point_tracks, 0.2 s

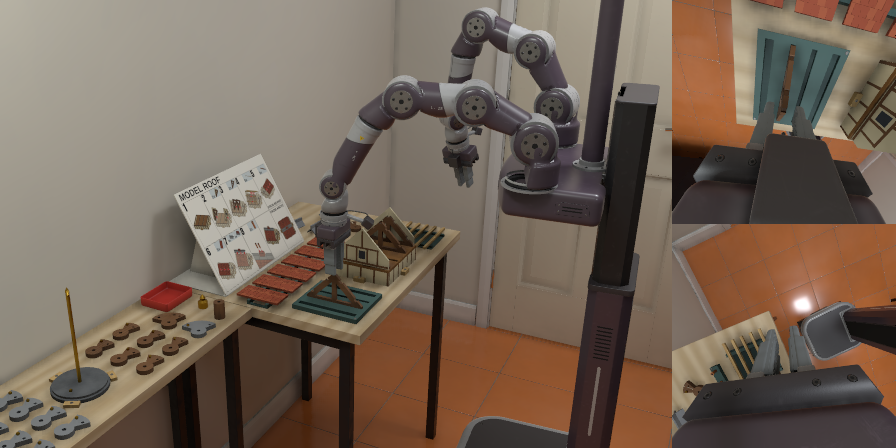R 396 -130 2362, 25 80 55, 77 17 -61, 18. L -5 109 1968, 0 93 38, 45 -34 83, 28. Base. Camera 948, 0 -93 -37
0: (458.0, 147.0, 2.297)
1: (459.0, 179.6, 2.374)
2: (469.9, 181.3, 2.351)
10: (333.0, 222.3, 1.923)
11: (337.3, 262.3, 1.988)
12: (328.8, 269.6, 1.948)
base: (0.000, 0.000, 0.000)

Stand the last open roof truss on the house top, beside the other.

0: (457.9, 147.0, 2.297)
1: (459.0, 179.6, 2.374)
2: (469.8, 181.4, 2.351)
10: (333.0, 227.8, 1.929)
11: (337.3, 267.6, 1.994)
12: (328.8, 274.9, 1.954)
